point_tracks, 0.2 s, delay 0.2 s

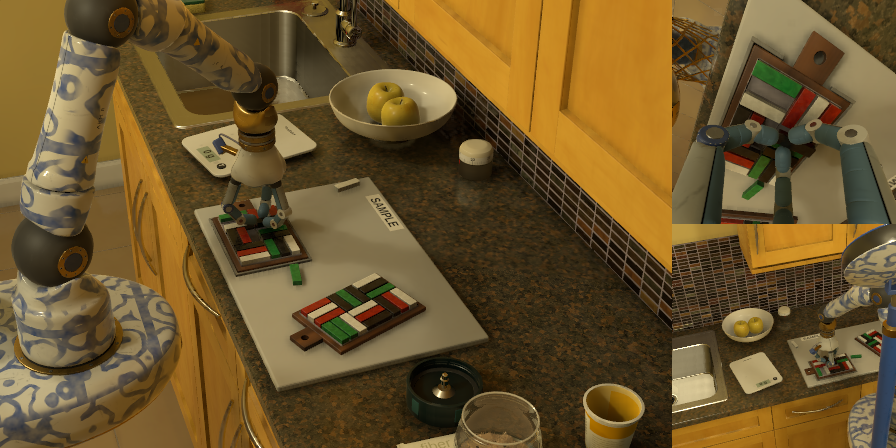R -125 -3 1883, 1 84 54, 94 -18 27, 15, tips 0 -15 132, 13 7 133, -15 7 133. Base. Camera 1056, -1 -84 -54
0: (257.1, 158.7, 1.818)
1: (250.4, 222.9, 1.878)
2: (270.4, 219.1, 1.888)
3: (0.000, -0.015, 0.132)
4: (0.013, 0.007, 0.133)
5: (-0.015, 0.007, 0.133)
base: (0.000, 0.000, 0.000)

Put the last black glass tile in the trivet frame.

0: (257.4, 162.4, 1.823)
1: (251.8, 226.1, 1.883)
2: (269.6, 222.7, 1.891)
4: (0.010, 0.006, 0.131)
5: (-0.011, 0.007, 0.132)
